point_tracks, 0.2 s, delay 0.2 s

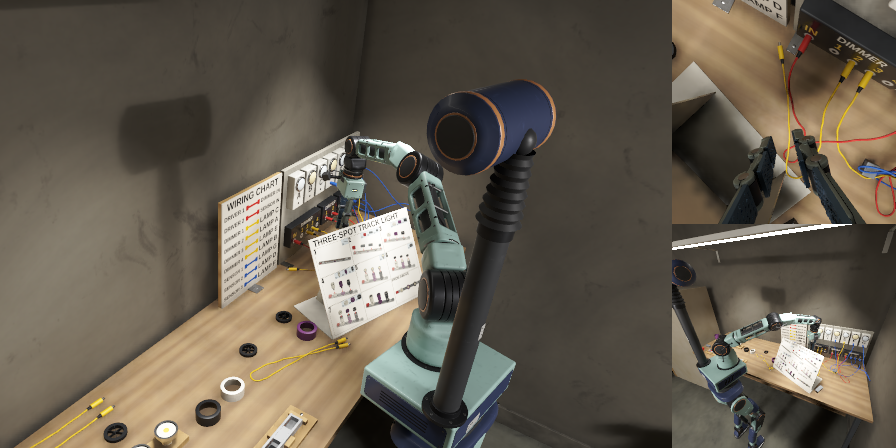R 19 4 1766, -18 87 45, -26 -49 83, 25. Base. Camera 1036, 10 -87 -48
0: (347.4, 192.0, 1.711)
1: (342.4, 227.6, 1.747)
2: (338.8, 221.1, 1.784)
base: (0.000, 0.000, 0.000)

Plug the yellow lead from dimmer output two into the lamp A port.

0: (349.2, 210.9, 1.753)
1: (346.2, 245.4, 1.789)
2: (340.9, 238.9, 1.824)
